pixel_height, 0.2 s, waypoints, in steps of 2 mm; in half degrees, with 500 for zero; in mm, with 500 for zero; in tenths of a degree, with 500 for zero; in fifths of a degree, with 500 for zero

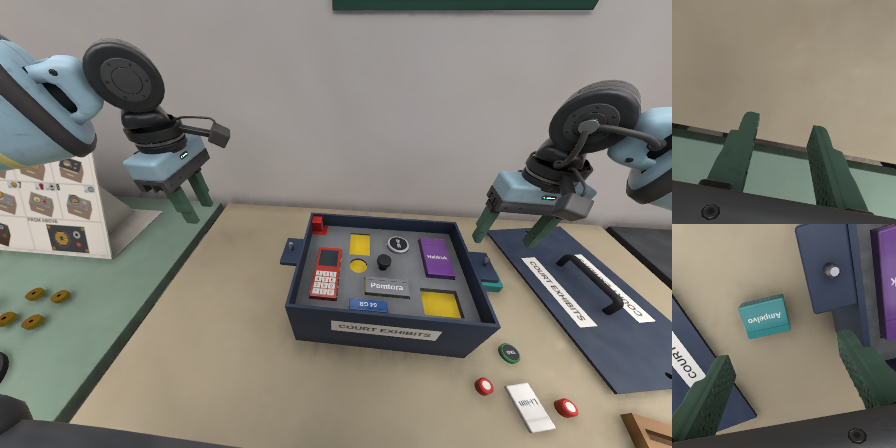R 308 297 283, 0 100 0, -99 0 14, 78. L -255 262 324, 0 100 0, -11 0 -99, 38. Base. Head 6 43. Camera 1304, 0 68 73, 100 0 0

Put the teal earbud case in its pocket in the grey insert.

R503247487500500500500 L197207521 B500500500 E500500
